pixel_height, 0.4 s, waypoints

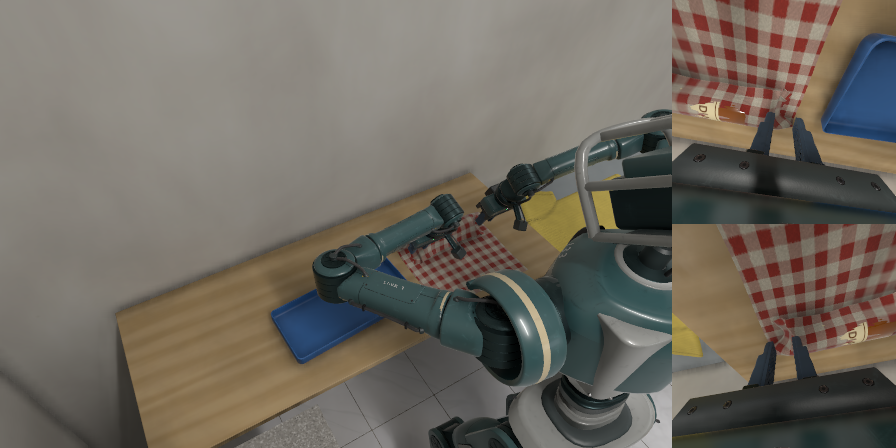R 402 929 885, -16 94 30, -89 0 -46, 24. L 208 930 787, -14 94 31, -90 1 -44, 26. Base. Camera 998, 0 73 68, 100 1 0

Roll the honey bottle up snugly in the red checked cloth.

R502188143500500500530 L418231098498477495515 B500500500
